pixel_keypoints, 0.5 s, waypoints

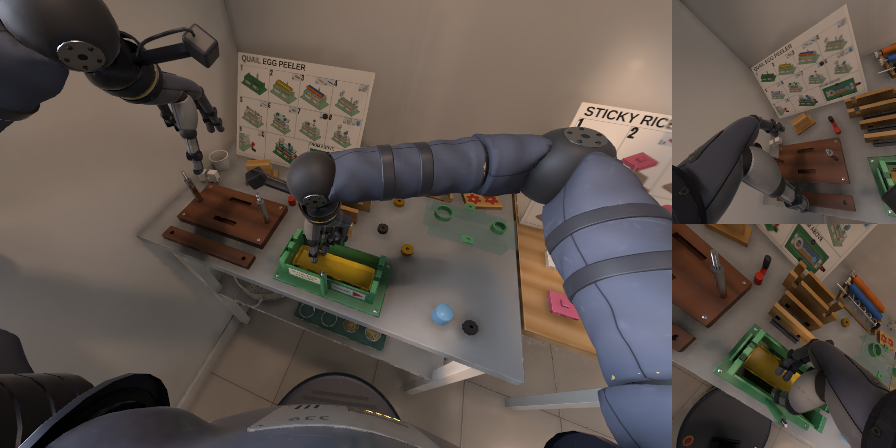R -38 59 521, -13 86 49, 29 -44 85, 17, tips 15 30 124, 24 63 125, 6 62 125, -10 40 65, -21 39 59. L -223 -137 432, 0 61 79, 6 79 -61, 96, tips 15 12 123, 24 -105 124, 6 -106 125, -10 -40 66, -21 -39 60. Base. Head 6 52. Camera 541, 0 -61 -79

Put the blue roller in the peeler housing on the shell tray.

R502412445491507450499489474t500493500i499507500m500508500r500500500l500500500 L334266500t500500500i500500500m500500500r500500500l500500500 B500500500
